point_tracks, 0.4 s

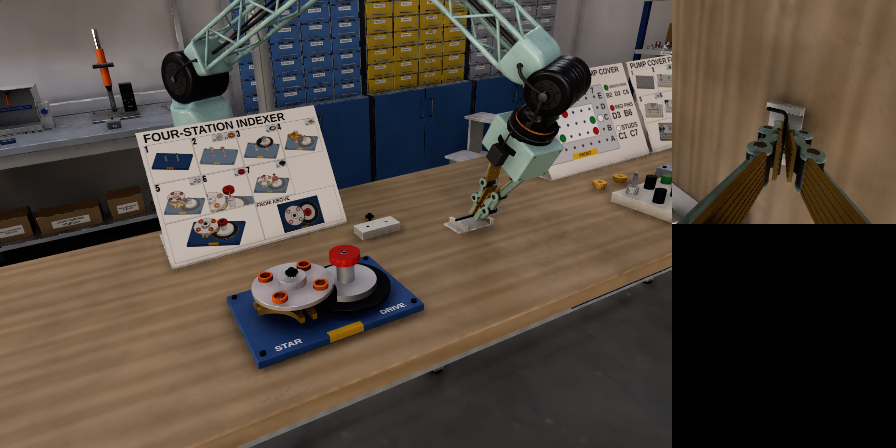R 332 -33 1072, -15 60 78, 40 76 -51, 4. Camera 494, -6 -90 -43
0: (502.2, 172.5, 0.978)
1: (477.0, 204.6, 1.078)
2: (482.8, 212.5, 1.066)

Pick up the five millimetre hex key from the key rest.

0: (470.0, 159.9, 0.932)
1: (456.3, 201.2, 1.024)
2: (462.5, 206.5, 1.012)
